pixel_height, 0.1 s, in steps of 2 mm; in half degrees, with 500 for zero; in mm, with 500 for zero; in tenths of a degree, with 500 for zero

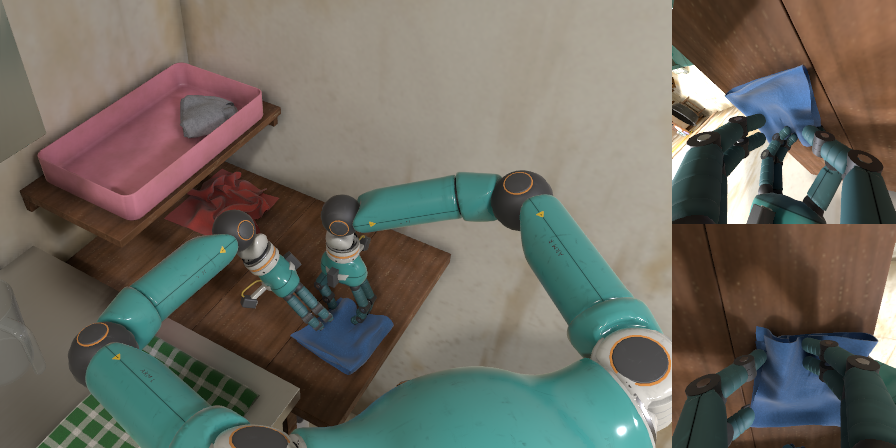R 33 1009 842, 5 100 -4, 86 -6 -51, 39, tips 0 -28 145, 12 27 147, -12 28 147. L -20 969 799, 59 80 -7, -33 32 89, 40, tips 0 29 146, 12 -28 147, -12 -28 147. Base. Camera 1848, 1 68 73, 100 -2 0

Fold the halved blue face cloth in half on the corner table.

R344309417500500500490t500507499i500494499m500494499 L316311440500500500501t500499499i500500501m500500501 B500500500
